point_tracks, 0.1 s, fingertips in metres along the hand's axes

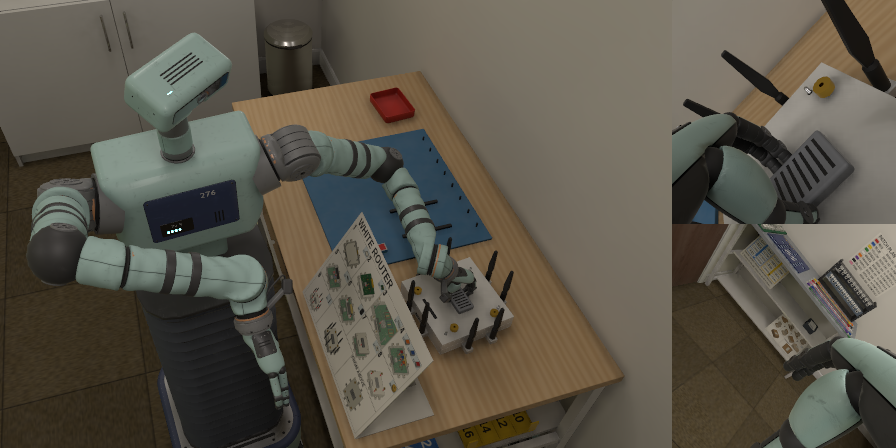R -110 275 1170, -2 67 74, 38 69 -61, 81, tips 13 -10 103, 18 89 104, 3 90 105. L 308 180 1651, -4 66 75, -91 28 -29, 38, tips 13 -14 104, 17 -64 105, 3 -64 105. Base. Camera 1405, 2 -67 -74
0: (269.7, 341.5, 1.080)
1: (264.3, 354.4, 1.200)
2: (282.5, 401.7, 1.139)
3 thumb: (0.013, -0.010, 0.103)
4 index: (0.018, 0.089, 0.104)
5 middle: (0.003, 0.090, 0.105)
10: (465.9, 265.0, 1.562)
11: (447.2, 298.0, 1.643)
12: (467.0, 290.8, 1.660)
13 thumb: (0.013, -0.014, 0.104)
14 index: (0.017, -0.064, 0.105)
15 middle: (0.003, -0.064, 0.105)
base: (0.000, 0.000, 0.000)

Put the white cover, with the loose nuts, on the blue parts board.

0: (269.5, 341.4, 1.080)
1: (264.1, 354.4, 1.200)
2: (282.3, 401.7, 1.139)
10: (465.9, 264.6, 1.561)
11: (449.8, 296.7, 1.644)
12: (464.4, 291.3, 1.657)
13 thumb: (0.016, -0.047, 0.093)
14 index: (0.017, -0.041, 0.098)
15 middle: (0.003, -0.051, 0.101)
